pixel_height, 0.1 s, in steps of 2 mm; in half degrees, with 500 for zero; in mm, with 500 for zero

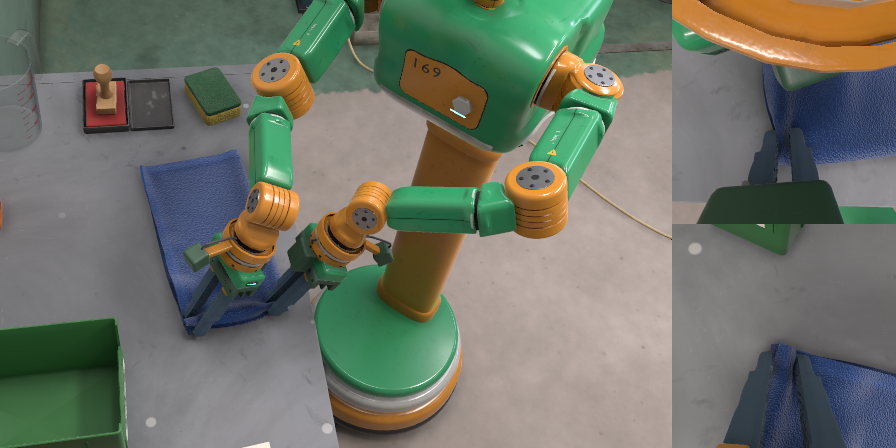R -77 1011 548, -40 89 -23, -51 -1 86, 20. L 30 1011 582, -47 88 -13, -28 -1 96, 10. Camera 1910, 9 81 58, 99 -11 0

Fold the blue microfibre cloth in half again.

R196320448500500499490 L275303448500500499491
